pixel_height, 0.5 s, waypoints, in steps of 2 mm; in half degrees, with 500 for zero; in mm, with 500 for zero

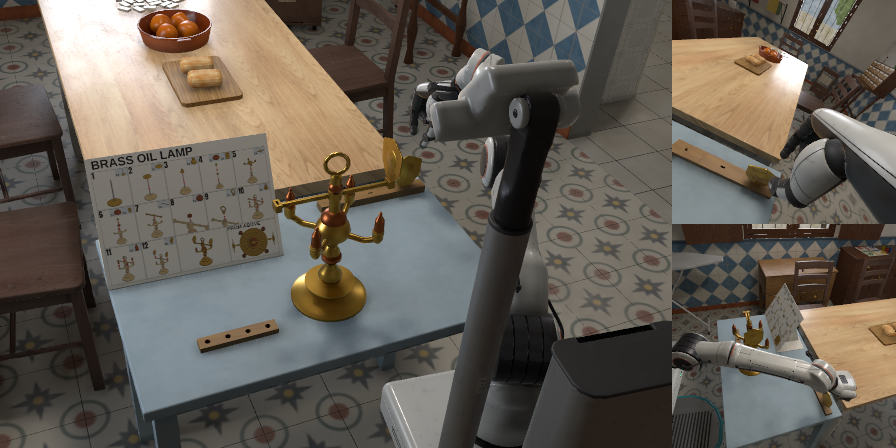R 272 1034 1719, -17 98 -3, -35 -3 94, 21, tips 21 36 177, 21 96 178, 9 62 105, -14 57 94, -30 56 85. Camera 1975, 3 62 79, 100 -5 0

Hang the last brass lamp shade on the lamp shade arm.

R408157431501496501499t500500500i500500500m500500500r500500499l500500500
